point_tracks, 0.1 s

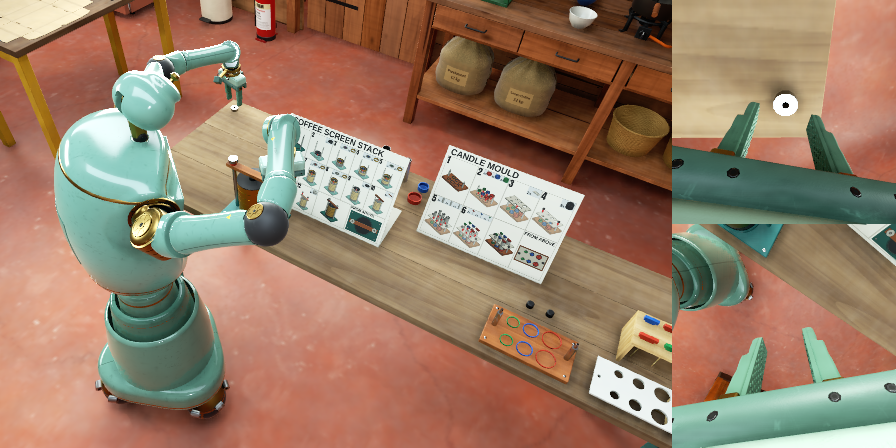R -144 -83 1422, -6 67 74, 96 -16 23, 40. L -405 -497 2100, -6 67 74, -73 -53 42, 52. Base. Camera 1290, 7 -67 -74
0: (281.0, 158.2, 1.334)
1: (270.6, 193.8, 1.415)
2: (292.3, 190.5, 1.429)
10: (230.9, 72.0, 2.011)
11: (227.5, 94.6, 2.115)
12: (239.3, 102.4, 2.085)
base: (0.000, 0.000, 0.000)

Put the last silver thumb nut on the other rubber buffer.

0: (281.0, 158.2, 1.334)
1: (270.6, 193.9, 1.415)
2: (292.3, 190.6, 1.429)
10: (230.9, 73.4, 2.014)
11: (227.6, 95.8, 2.119)
12: (239.3, 103.7, 2.089)
